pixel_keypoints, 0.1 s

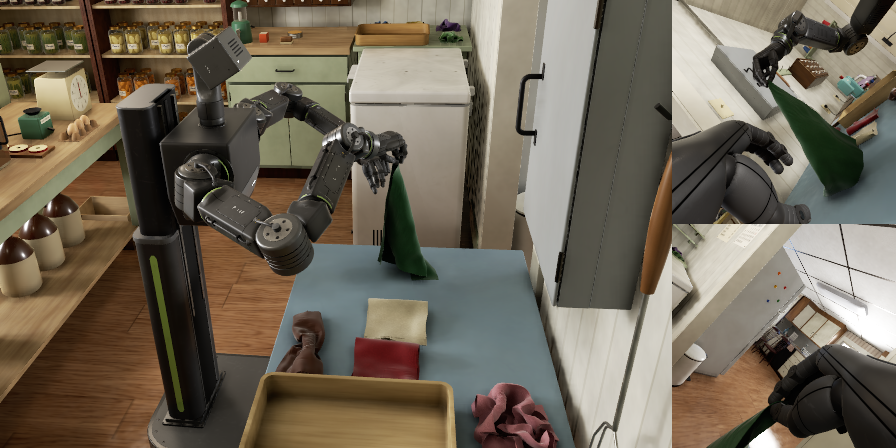R 146 -152 1564, 44 58 69, 64 -74 21, 0, tips 13 38 103, 19 45 105, 4 44 104, -8 36 47, -19 35 43. L 116 -105 1839, 25 94 -24, -21 30 93, 39, tips 12 -14 104, 20 -65 105, 5 -65 106, -9 -34 55, -18 -33 50. Base. Camera 1675, -3 -88 -47

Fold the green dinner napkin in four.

R536357512552412512557403512t501505498i500497499m501498499r500500500l501500500 L528386502536450504542437500t500500500i500500500m500500500l501500499 B500500500
